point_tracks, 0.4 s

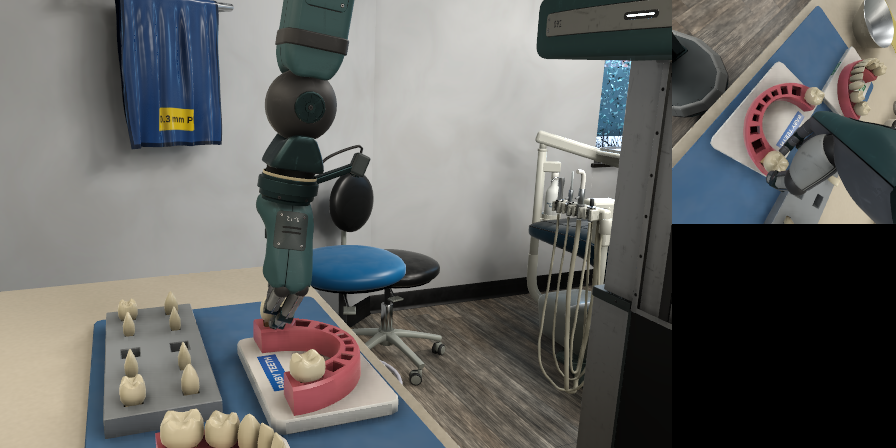R -71 95 727, -27 64 72, 7 76 -65, 16, tips 14 26 124, 14 69 125, 7 45 63. Base. Camera 1248, 1 -97 -24
0: (298.8, 240.3, 0.641)
1: (275.3, 290.3, 0.739)
2: (275.6, 316.0, 0.716)
3: (0.014, 0.026, 0.124)
4: (0.014, 0.069, 0.125)
5: (0.007, 0.045, 0.063)
base: (0.000, 0.000, 0.000)

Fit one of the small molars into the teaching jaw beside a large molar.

0: (295.4, 226.4, 0.642)
1: (273.4, 277.3, 0.741)
2: (273.2, 304.0, 0.716)
3: (0.014, 0.024, 0.124)
4: (0.015, 0.070, 0.125)
5: (0.007, 0.044, 0.068)
